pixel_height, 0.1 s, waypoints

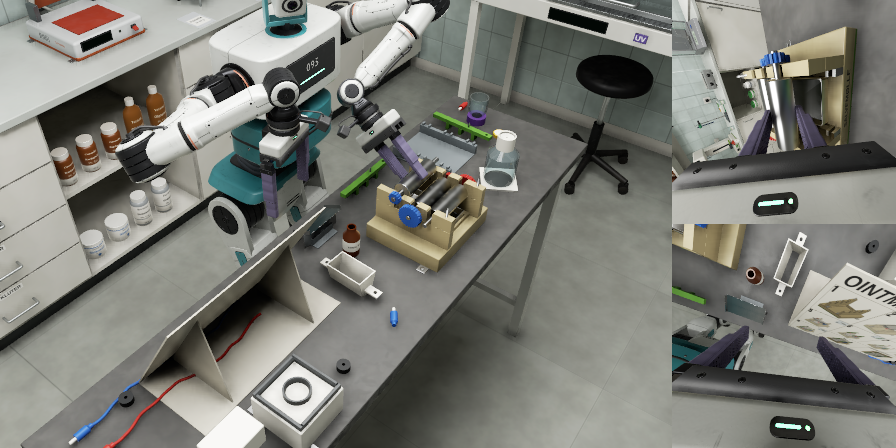R -103 897 1110, 0 100 0, -42 0 -91, 128. L 194 981 1273, 62 64 -46, -50 77 39, 43. Base. Camera 1122, 0 66 75, 100 0 0

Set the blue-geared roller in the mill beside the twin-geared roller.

R287192224499498500500 L414178137500501502490 B500500500
